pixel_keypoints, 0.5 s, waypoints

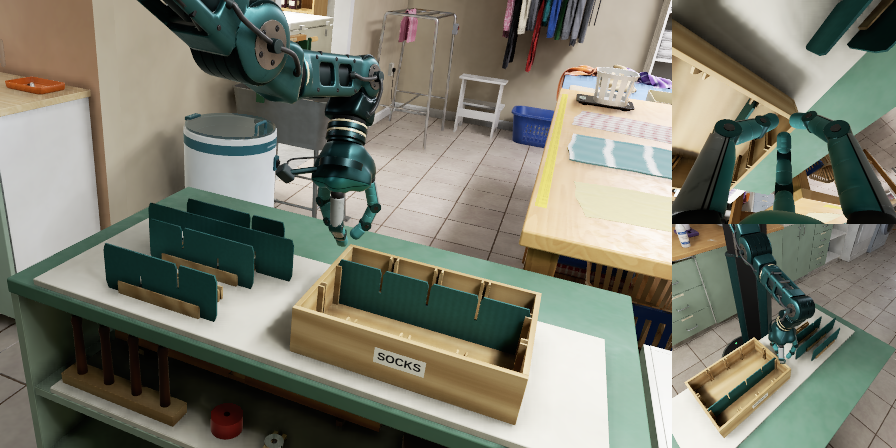R 14 13 934, 2 85 53, 26 -51 82, 17, tips 0 -16 152, 14 8 153, -15 8 152. Base. Camera 524, 9 -91 -41

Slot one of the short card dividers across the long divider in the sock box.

R458388531462500516449485516t500500501i500500499m499500500 B500500500
